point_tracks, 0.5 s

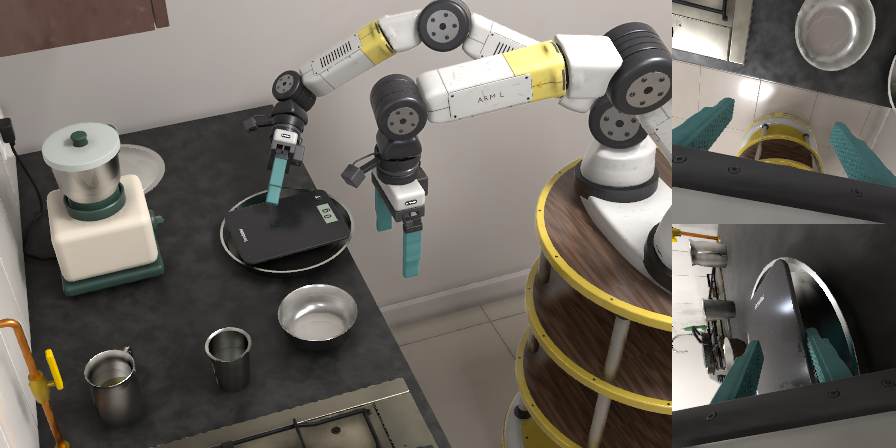R -132 -41 1811, -16 92 -35, -16 33 93, 50. L 98 35 1436, 4 77 63, -30 -60 74, 110. Camera 1160, -3 -77 -63
0: (281.2, 150.4, 1.853)
1: (271.8, 196.9, 1.778)
2: (268.8, 209.0, 1.843)
10: (396.4, 185.1, 1.360)
11: (382.1, 220.7, 1.485)
12: (410.7, 270.2, 1.388)

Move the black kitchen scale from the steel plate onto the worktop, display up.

0: (279.0, 143.1, 1.857)
1: (269.0, 184.0, 1.773)
2: (268.0, 198.0, 1.820)
10: (396.6, 185.1, 1.360)
11: (382.1, 220.6, 1.485)
12: (410.7, 270.1, 1.388)
